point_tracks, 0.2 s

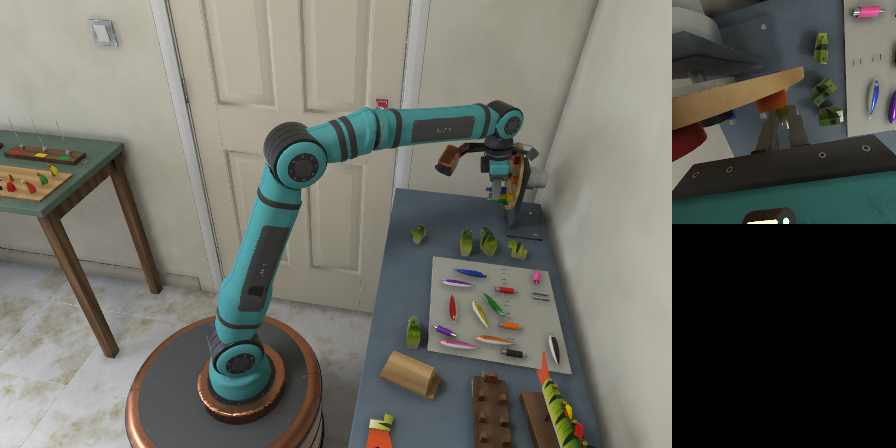R 453 -86 1305, 14 80 58, -19 60 -78, 13. Base. Camera 875, 0 -79 -61
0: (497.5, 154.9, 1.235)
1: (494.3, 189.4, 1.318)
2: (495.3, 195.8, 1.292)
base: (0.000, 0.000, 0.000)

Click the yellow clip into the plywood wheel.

0: (500.3, 155.1, 1.234)
1: (497.2, 190.7, 1.312)
2: (497.8, 194.6, 1.296)
